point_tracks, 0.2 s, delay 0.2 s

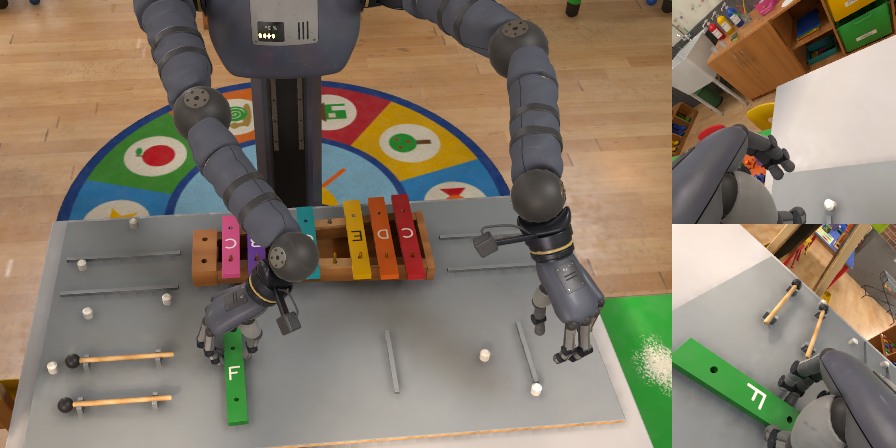R -163 207 1320, 0 71 70, -99 10 -11, 25, tips 15 27 124, 23 67 125, 6 67 125, -10 40 64, -21 39 58. L 312 168 1199, -1 70 71, -51 -62 60, 36, tips 15 -21 125, 24 -72 126, 7 -72 126, -10 -40 66, -22 -40 59. Camera 1104, 1 -71 -71
0: (225.9, 304.5, 1.236)
1: (246.7, 351.2, 1.323)
2: (218.2, 354.5, 1.318)
3: (0.015, 0.027, 0.124)
4: (0.023, 0.067, 0.125)
5: (0.006, 0.067, 0.125)
6: (-0.010, 0.040, 0.064)
7: (-0.021, 0.039, 0.058)
10: (569.0, 285.6, 1.114)
11: (538.6, 326.2, 1.216)
12: (564.3, 353.3, 1.182)
13: (0.015, -0.021, 0.125)
14: (0.024, -0.072, 0.126)
15: (0.007, -0.072, 0.126)
16: (-0.010, -0.040, 0.066)
17: (-0.022, -0.040, 0.059)

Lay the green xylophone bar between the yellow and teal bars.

0: (231.6, 287.1, 1.223)
1: (247.2, 334.5, 1.312)
2: (228.6, 339.4, 1.305)
3: (0.017, 0.047, 0.118)
4: (0.023, 0.058, 0.123)
5: (0.006, 0.057, 0.121)
6: (-0.010, 0.040, 0.060)
7: (-0.020, 0.039, 0.055)
10: (568.9, 285.5, 1.114)
11: (538.5, 326.2, 1.216)
12: (564.2, 353.2, 1.182)
17: (-0.021, -0.039, 0.059)
